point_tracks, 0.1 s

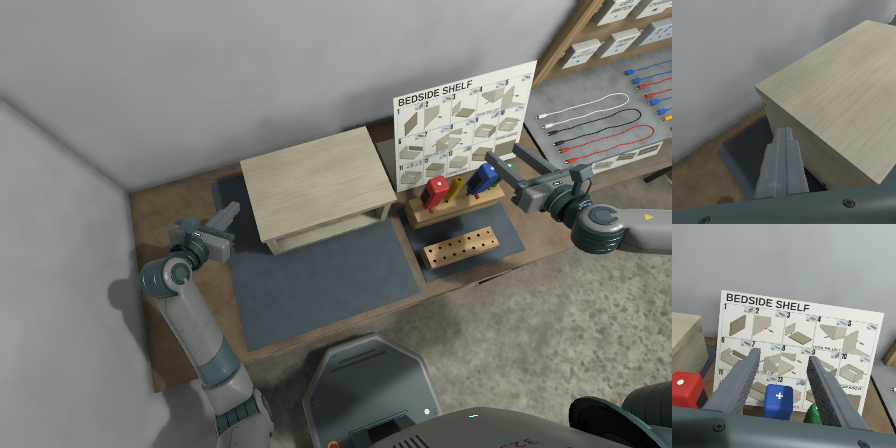R 387 -161 766, -29 -66 69, 95 -29 12, 60. L -255 -39 831, 24 -54 81, 96 27 -10, 0. Base. Camera 1810, 0 -35 -94
0: (540.8, 182.9, 0.683)
1: (487.9, 157.3, 0.761)
2: (518.9, 148.2, 0.771)
10: (206.4, 234.3, 0.733)
11: (236.5, 208.3, 0.830)
12: (229.1, 206.1, 0.832)
base: (0.000, 0.000, 0.000)

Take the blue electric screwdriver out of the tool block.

0: (539.6, 184.2, 0.688)
1: (487.1, 158.7, 0.766)
2: (517.9, 149.5, 0.776)
10: (206.4, 234.3, 0.734)
11: (236.6, 208.2, 0.830)
12: (229.1, 206.1, 0.832)
